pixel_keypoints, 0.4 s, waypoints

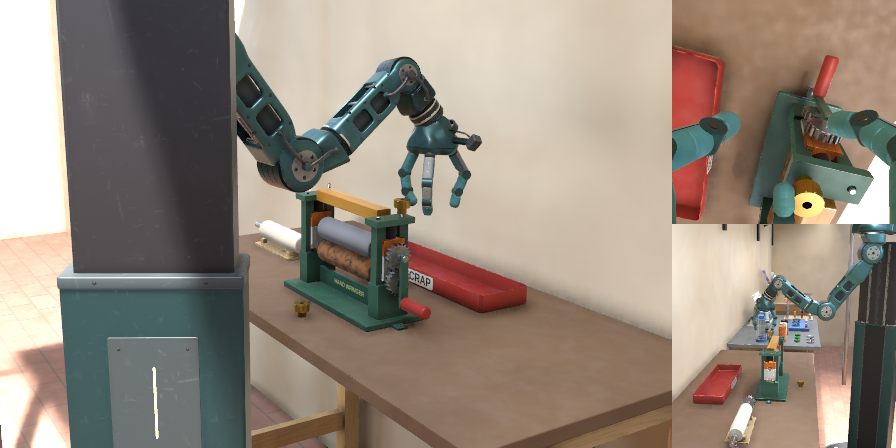R 177 -42 1589, 0 97 24, -96 7 -28, 74, tips 0 -46 153, 40 23 153, -37 21 152. Base. Camera 574, 1 -97 -24

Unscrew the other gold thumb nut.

R577370506600462506550467505t500500500i500500500m490506500 B500500501
